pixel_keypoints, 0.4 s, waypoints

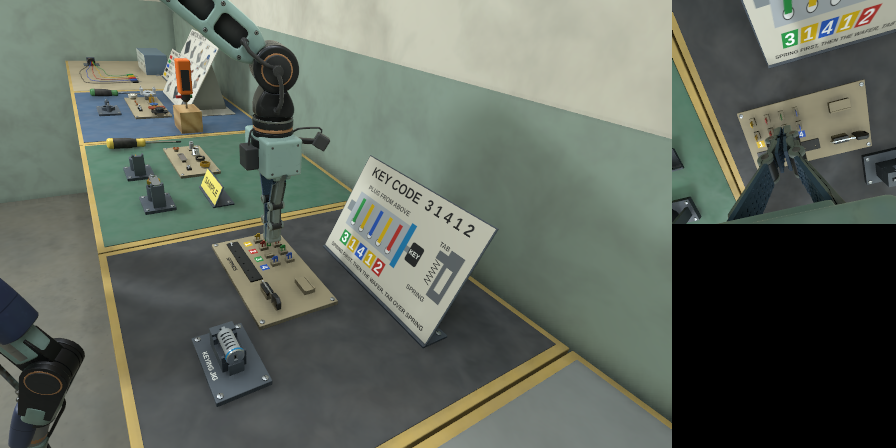R -115 12 725, -8 87 49, 52 46 -72, 1. Camera 437, 9 -87 -49

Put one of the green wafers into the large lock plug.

R411439256411549277415557279
